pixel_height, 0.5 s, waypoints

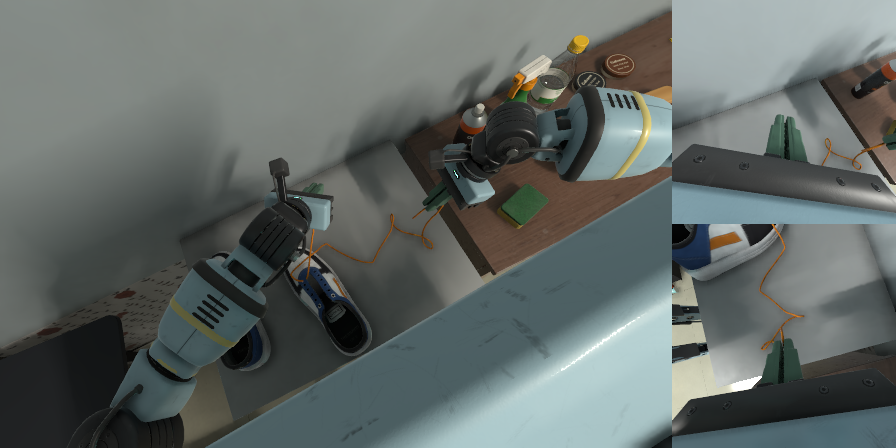R 127 620 258, -44 89 -16, -36 -1 93, 3. L -104 572 279, 18 69 70, 98 -4 -21, 3. Base. Camera 744, -11 94 33, 99 11 0

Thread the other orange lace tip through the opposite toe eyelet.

R430203124500500500503 L309164183493487502501 B500500500
